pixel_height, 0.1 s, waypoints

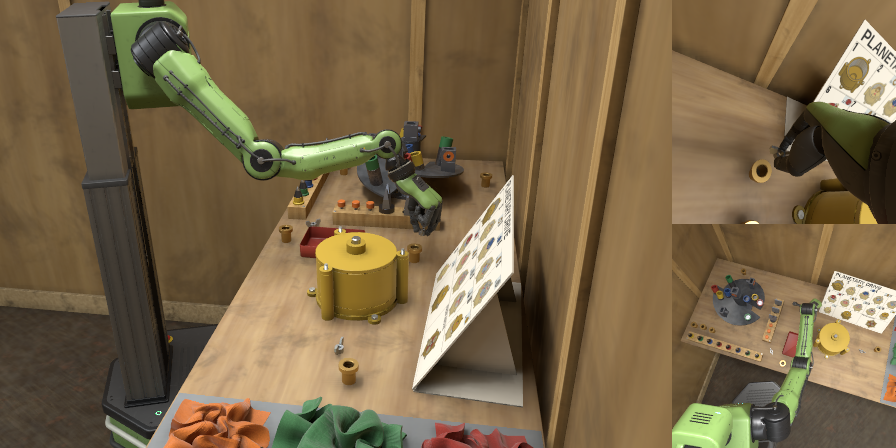R 190 688 1383, -7 100 4, 85 8 -51, 3, tips 15 34 124, 15 61 125, 7 44 64, -10 42 56. Base. Camera 782, -1 44 90, 100 2 0

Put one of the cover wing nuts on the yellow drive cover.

R419228106500510501497t501512496i502489496m500500499r500501500 B500500500
